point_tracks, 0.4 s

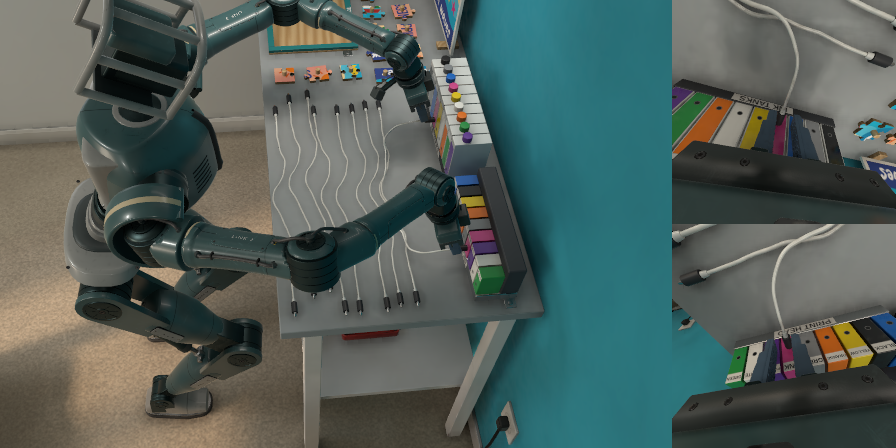R 250 41 1549, 31 53 79, -7 -82 57, 21. L 207 -268 1766, 30 51 81, -17 -80 57, 21. Base. Camera 1348, 3 -58 -81
0: (442.7, 211.3, 1.454)
1: (455.4, 250.6, 1.537)
2: (452.2, 234.2, 1.561)
10: (410.1, 78.1, 1.669)
11: (419.2, 105.2, 1.778)
12: (423.3, 117.5, 1.755)
base: (0.000, 0.000, 0.000)

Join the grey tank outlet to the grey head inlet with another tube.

0: (433.2, 208.5, 1.438)
1: (442.0, 254.7, 1.511)
2: (447.2, 239.1, 1.534)
10: (401.3, 71.7, 1.658)
11: (404.8, 95.7, 1.774)
12: (415.2, 106.1, 1.754)
